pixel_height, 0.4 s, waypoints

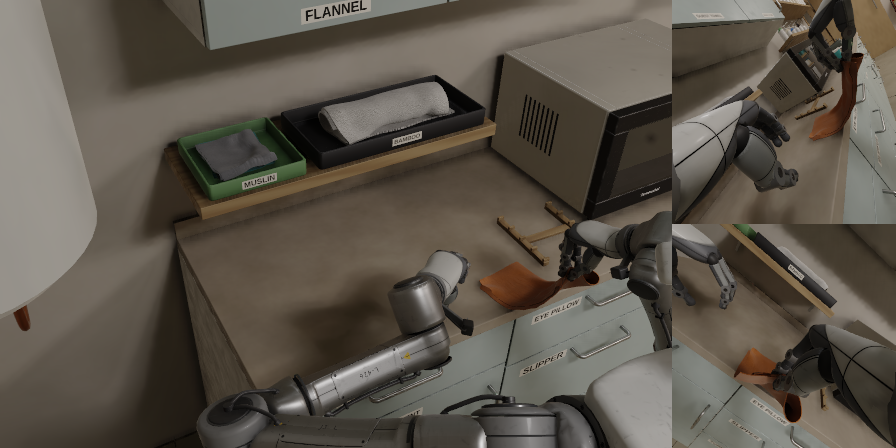R 436 865 988, -12 97 21, -51 -25 82, 0, tips 17 42 136, 27 54 136, 7 56 137, -11 52 132. L 212 895 964, 16 88 45, -42 47 -78, 45, tips 14 -20 134, 25 -81 135, 7 -81 135, -11 -82 131. Base. Camera 996, 0 61 80, 100 1 0

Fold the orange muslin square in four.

R567268135496500497501t503522492i495488495m499492496r500500500 L450290101501500501501t500500500i500500500m500500500r500500500 B501500500
